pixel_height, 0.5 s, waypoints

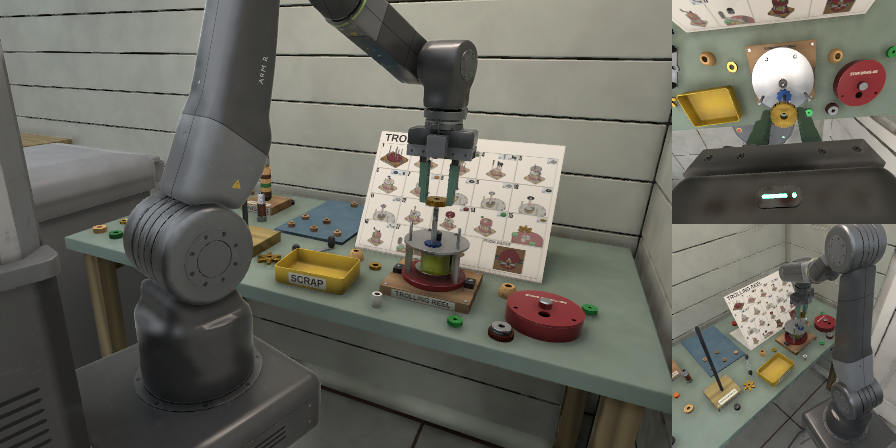R 185 224 794, 0 100 -1, 90 0 -44, 37. Base. Camera 417, 1 33 94, 100 -2 0

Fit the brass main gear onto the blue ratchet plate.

R434208171498500496490 B500500500
